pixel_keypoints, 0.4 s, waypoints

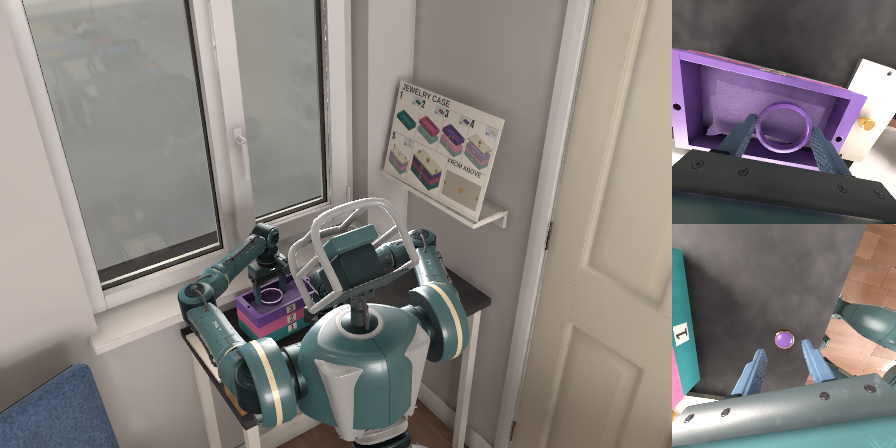R -27 334 1714, 2 86 52, 86 24 -44, 49. L -193 210 1816, 1 85 52, -80 33 -51, 73. Base. Camera 1240, -2 -85 -52

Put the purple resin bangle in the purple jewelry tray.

R488631503 L431555501422614502446597500 B500500500
